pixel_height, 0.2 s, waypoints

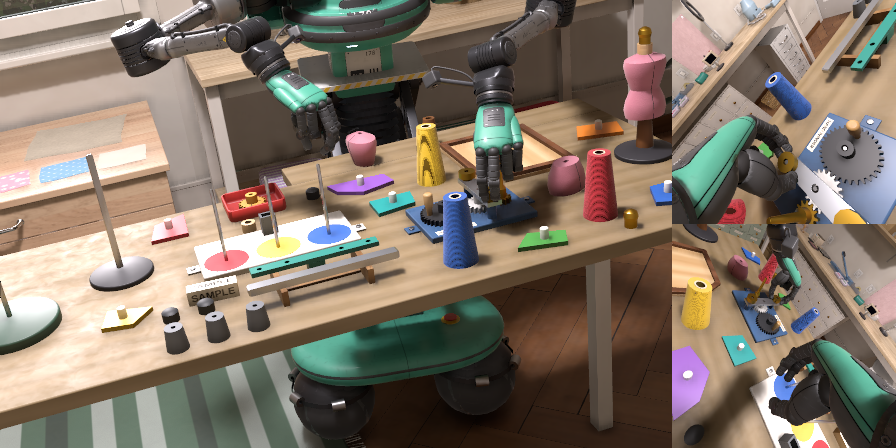R -110 530 1481, 0 100 0, 78 0 -63, 30, tips 15 24 125, 24 69 125, 6 69 126, -10 40 66, -22 39 60. L 169 607 1364, -1 100 -1, 15 1 99, 25, tips 15 -27 124, 23 -67 126, 6 -67 126, -10 -40 66, -21 -39 60. Camera 671, -6 42 91, 99 14 0

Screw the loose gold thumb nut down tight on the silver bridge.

R316143140500500500501t500500500m500500500r500500500l500500500 L489188063501502500484t501485495i500507498m499508496r500500498l500500498
